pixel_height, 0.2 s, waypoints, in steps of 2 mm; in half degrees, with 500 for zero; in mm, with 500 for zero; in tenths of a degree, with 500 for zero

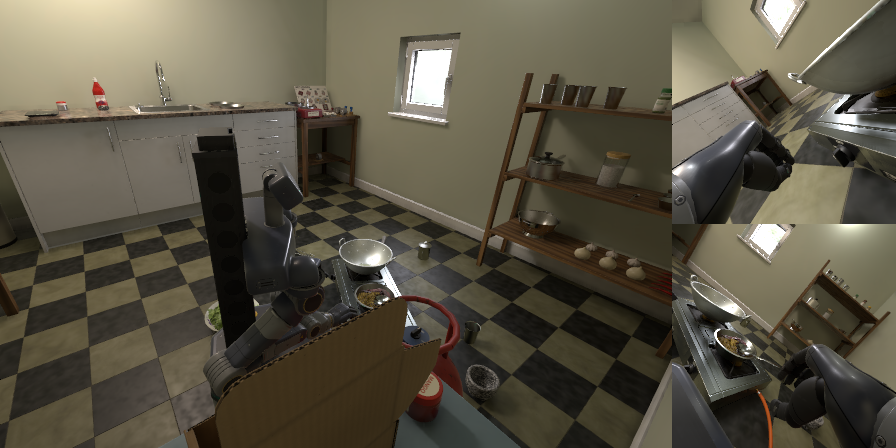R 60 904 972, 37 85 38, 60 -53 61, 31, tips 15 24 124, 21 69 126, 4 70 126, -13 70 121, -28 72 109. L -76 1096 1607, 13 82 56, -17 57 -80, 0, tips 14 -43 123, 22 -51 126, 4 -51 125, -13 -51 122, -27 -53 109. Base. Camera 1241, 1 44 90, 100 -3 0

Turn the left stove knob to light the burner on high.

R344319169500500500499t500500500i500500500m500500500r500499500l500499500 L322274055500499500500t501498500i500502500m500501500l500499500 B500500500
